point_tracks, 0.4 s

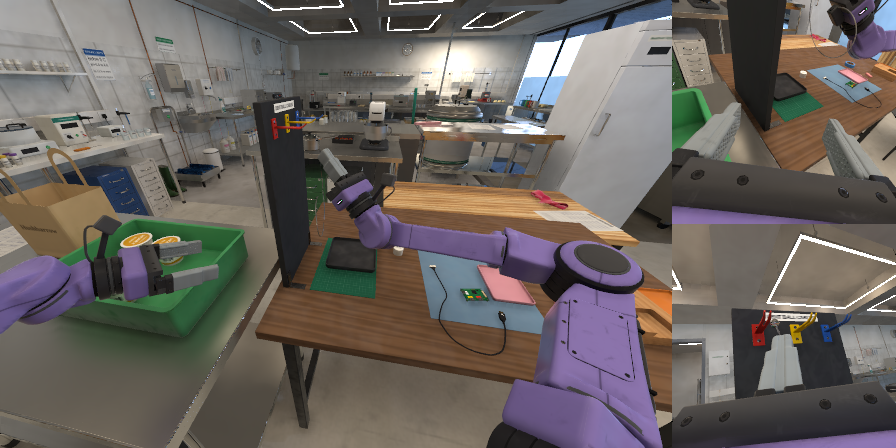R -24 -153 525, -58 -81 6, 63 -40 67, 0. L -273 72 472, 71 -10 70, 67 40 -62, 94. Head -29 32. Camera 1344, 0 -85 -52
0: (355.3, 198.3, 0.518)
1: (321.4, 156.7, 0.518)
2: (327.2, 154.9, 0.532)
10: (122.3, 272.8, 0.388)
11: (211.1, 273.1, 0.437)
12: (193.5, 245.2, 0.508)
head: (-0.499, 0.551)

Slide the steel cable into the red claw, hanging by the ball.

0: (355.4, 198.2, 0.518)
1: (321.4, 156.7, 0.518)
2: (327.2, 154.8, 0.532)
10: (122.1, 272.8, 0.388)
11: (211.0, 273.1, 0.437)
12: (193.4, 245.2, 0.507)
head: (-0.502, 0.553)
